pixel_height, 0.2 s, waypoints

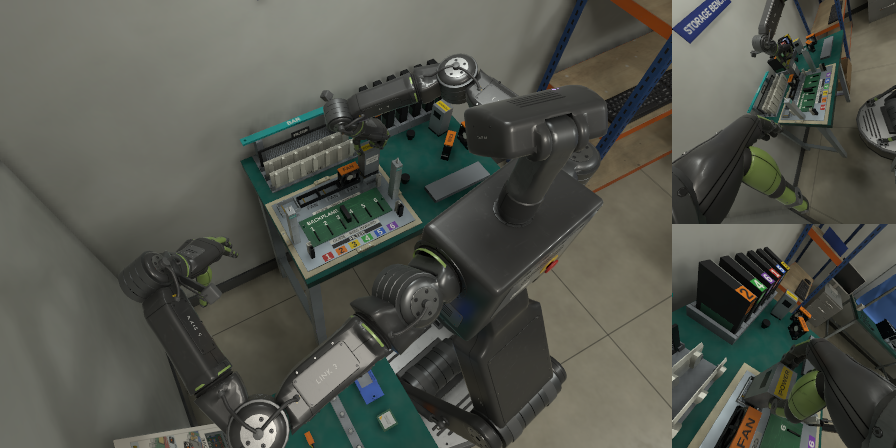R 71 1035 898, 1 100 0, 88 0 47, 44, tips 15 17 124, 23 76 125, 7 76 125, -10 42 56, -22 41 51. L -262 865 412, 2 100 0, -37 1 -93, 96, tips 15 12 123, 21 -106 124, 4 -106 125, -13 -107 122, -28 -104 102. Base. Camera 1136, -2 85 53, 100 2 0

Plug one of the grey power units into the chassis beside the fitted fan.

R368146100500501501485t503531492i499484497m499485496r500500500l501500500 L217276271 B500500500
